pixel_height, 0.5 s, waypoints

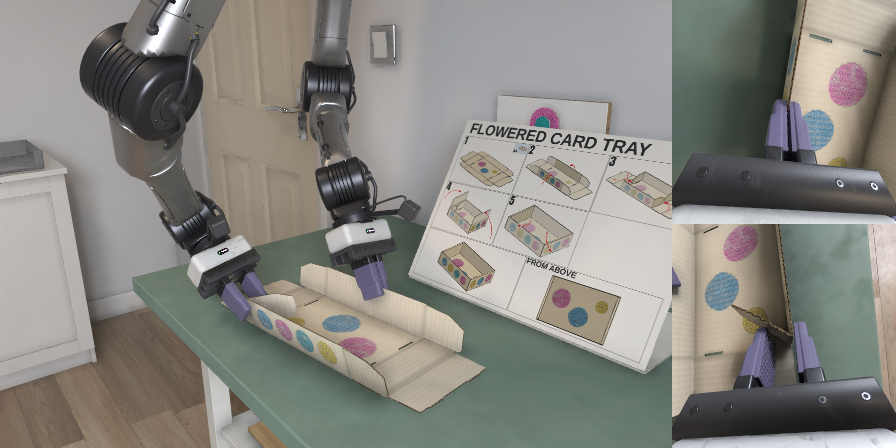R -141 382 814, 59 63 -50, -73 14 -67, 23. L 47 372 829, 25 86 -45, -73 -14 -67, 1. Base. Camera 417, -1 30 95, 100 3 0

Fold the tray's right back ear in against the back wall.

R248301036500500500513 L374289045500500500499
